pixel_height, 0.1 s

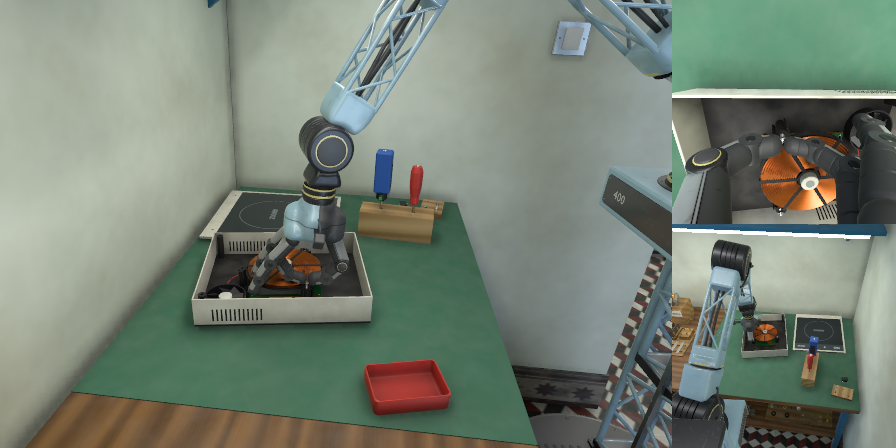R -39 494 775, -11 99 0, -99 -11 -6, 1, tips 0 -14 158, 30 98 176, 0 10 160, -30 99 175. Base. Camera 557, 2 43 90, 100 -4 0

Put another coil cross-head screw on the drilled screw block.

R305277070500500500499t500505496i500499500m500491494r500497501 B500500500
